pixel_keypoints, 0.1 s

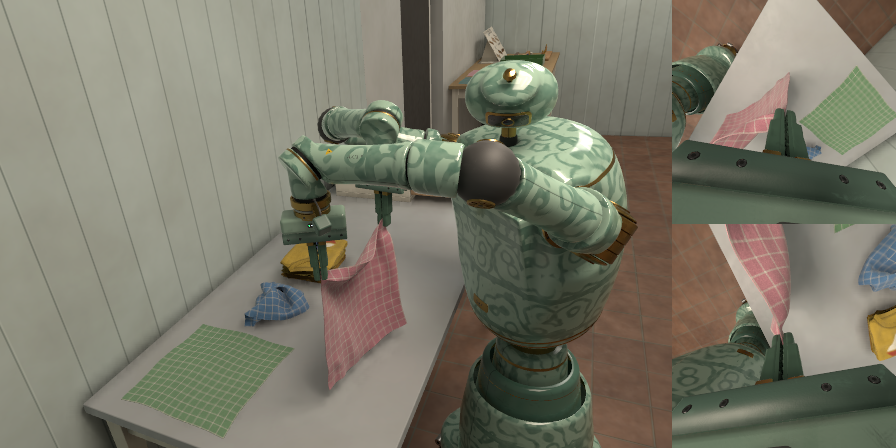R 104 -9 1087, 6 92 39, -83 -17 53, 2. L -28 88 916, 10 90 42, -99 10 3, 2. Base. Camera 1558, -9 -90 -43

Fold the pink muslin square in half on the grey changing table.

R545413500550493502543491498 L476481500477571500491569500 B500500500
